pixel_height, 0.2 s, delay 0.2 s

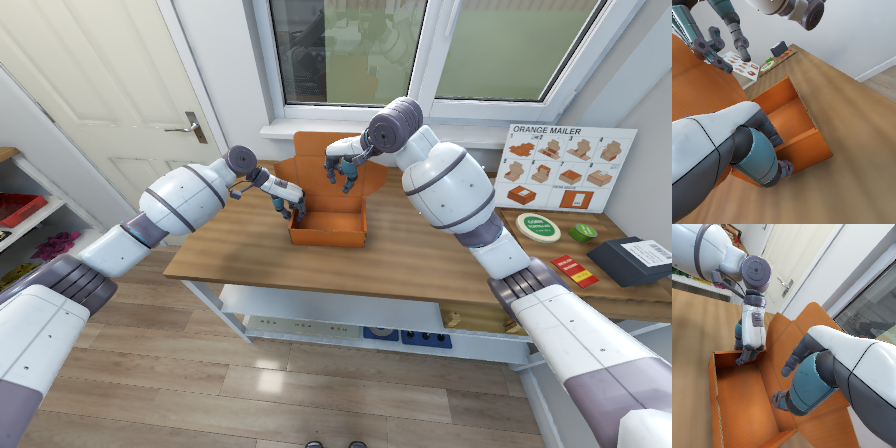R 11 409 531, -6 99 9, -69 -10 72, 16, tips 21 33 154, 23 84 155, 8 54 92. L -142 567 541, 9 100 0, -100 9 -3, 0, tips 21 -44 152, 25 -68 152, 9 -57 78. Base. Head 0 48. Camera 621, 0 74 67, 100 0 0

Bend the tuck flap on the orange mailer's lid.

R342163268502535503501t500500500i500501500m500500500 L295218045499500500500t503479492i502514494m500501501
